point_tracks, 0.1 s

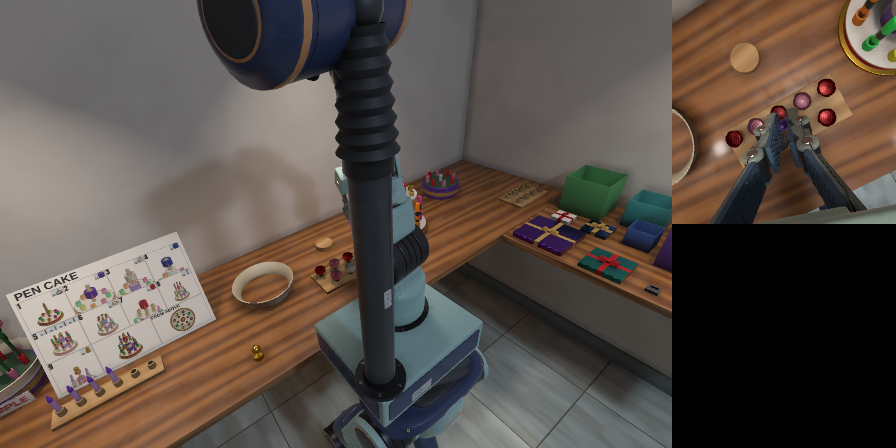R 49 -37 1093, 0 65 76, 94 -26 22, 10. Base. Camera 773, -11 -84 -53
0: (351.3, 185.1, 1.002)
1: (345.7, 212.9, 1.090)
2: (354.1, 210.7, 1.097)
base: (0.000, 0.000, 0.000)

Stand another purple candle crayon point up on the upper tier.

0: (364.9, 177.0, 1.022)
1: (360.8, 204.0, 1.113)
2: (366.5, 202.8, 1.116)
